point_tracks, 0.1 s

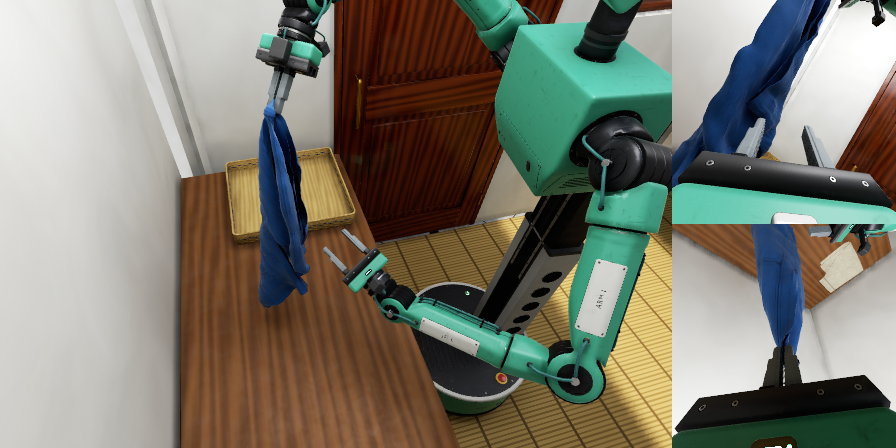R -117 -225 760, -31 94 17, 89 34 -30, 4. L 2 46 980, -70 -69 17, 71 -69 15, 53. Base. Camera 1944, 1 -67 -75
0: (292.0, 41.9, 0.740)
1: (268.7, 103.8, 0.764)
2: (279.1, 107.0, 0.756)
10: (370.8, 276.4, 0.960)
11: (346.5, 231.4, 0.985)
12: (325.3, 252.0, 0.974)
base: (0.000, 0.000, 0.000)

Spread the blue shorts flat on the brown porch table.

0: (292.2, 41.6, 0.740)
1: (268.8, 103.5, 0.763)
2: (279.2, 106.6, 0.756)
10: (361.8, 281.9, 0.971)
11: (340.7, 235.5, 0.985)
12: (319.1, 254.0, 0.982)
